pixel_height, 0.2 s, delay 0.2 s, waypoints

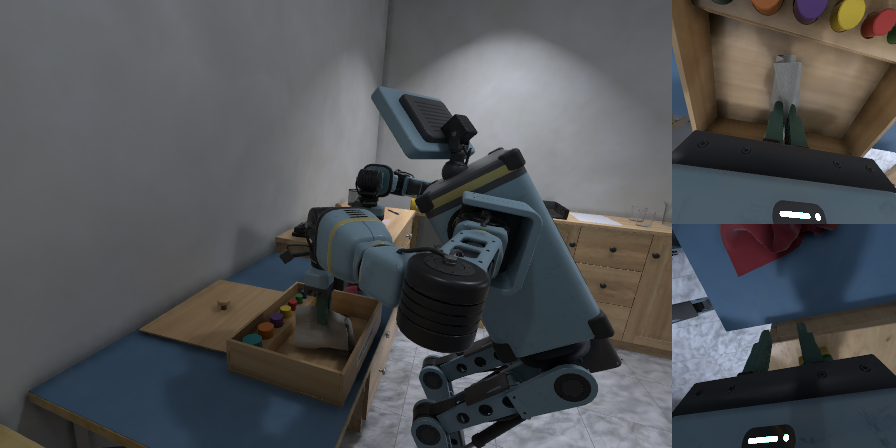R 121 338 1121, 0 100 1, -95 0 31, 36. L -6 375 646, 0 100 1, 35 0 94, 5. Base. Camera 462, 1 25 97, 100 -5 0

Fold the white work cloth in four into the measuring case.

R364238124501500500500 L315342050500500500502 B500501500
